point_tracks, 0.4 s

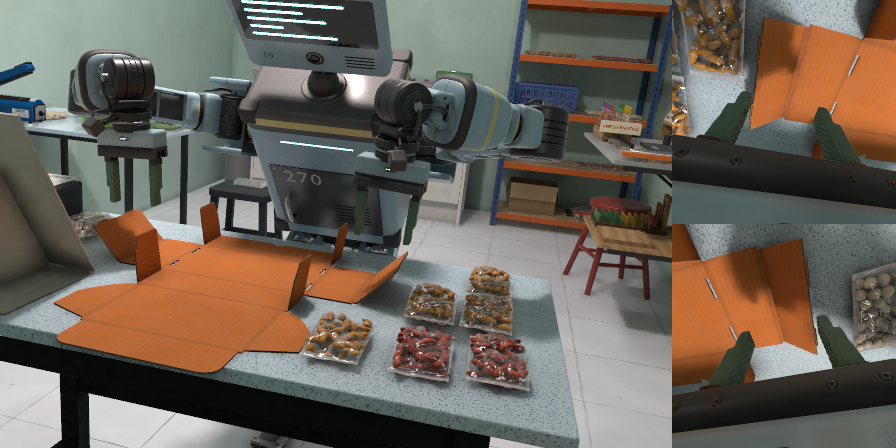R -360 -49 1174, -2 97 25, -96 -9 25, 70. L 76 13 1061, -13 95 27, -95 -19 23, 70. Base. Camera 382, 8 -96 -26
0: (130.7, 128.5, 1.144)
1: (156.8, 197.7, 1.163)
2: (112.2, 193.8, 1.186)
10: (393.5, 158.1, 1.029)
11: (355.5, 225.3, 1.072)
12: (409.4, 236.2, 1.051)
base: (0.000, 0.000, 0.000)

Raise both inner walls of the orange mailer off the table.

0: (126.8, 145.5, 1.145)
1: (155.8, 214.4, 1.162)
2: (106.6, 210.2, 1.187)
10: (394.0, 177.1, 1.028)
11: (352.2, 242.5, 1.072)
12: (411.9, 255.8, 1.049)
